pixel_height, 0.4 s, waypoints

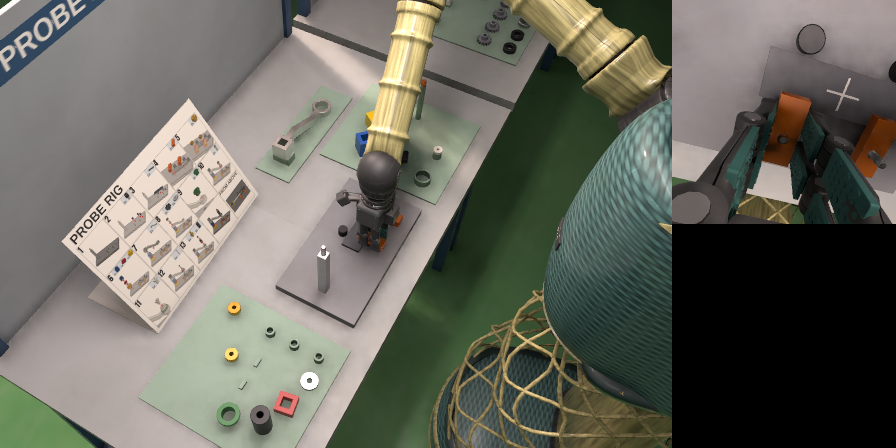R 96 1221 787, 1 100 -1, 49 0 87, 24. Base. Camera 1281, 1 83 56, 100 -1 0

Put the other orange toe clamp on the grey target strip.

R372239043500500500487 B500500500
